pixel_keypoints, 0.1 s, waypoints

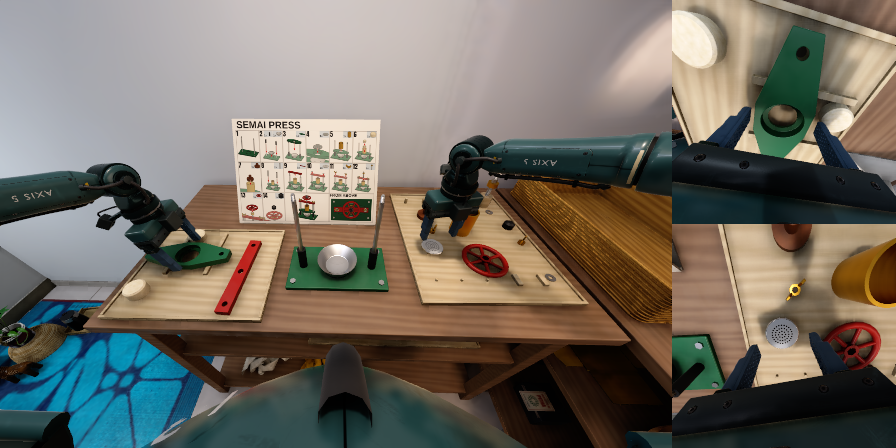R 261 22 568, 1 74 67, 99 -11 11, 69. L -378 67 562, 20 72 67, 1 -68 73, 88. Base. Head 2 42. Camera 466, 0 -74 -67

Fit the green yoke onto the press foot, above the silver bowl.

R616453503585515502617509502 L318490515358529482345558540 B501500499 E498501
